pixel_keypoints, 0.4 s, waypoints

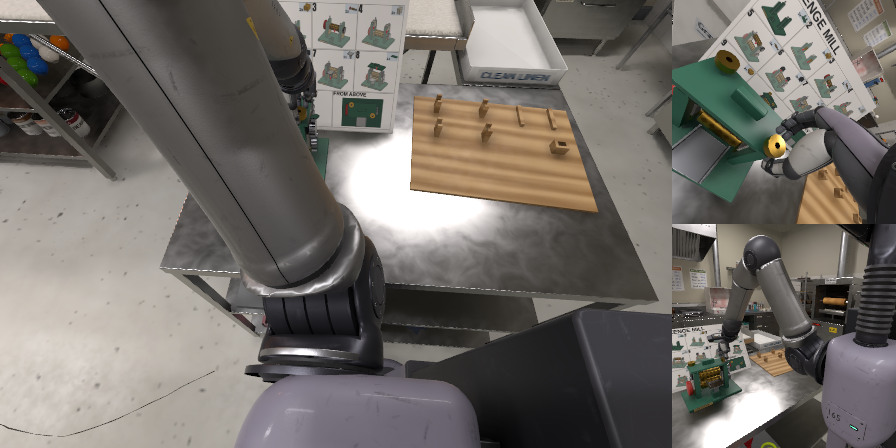R -71 -221 595, 0 51 86, 16 -85 50, 38, tips 12 14 104, 20 64 106, 5 64 105, -9 34 55. Base. Head -86 60. Camera 571, 0 -50 -87

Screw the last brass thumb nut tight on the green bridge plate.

R455239499467343504458318496t500501500i500500500r500500500 B500500500
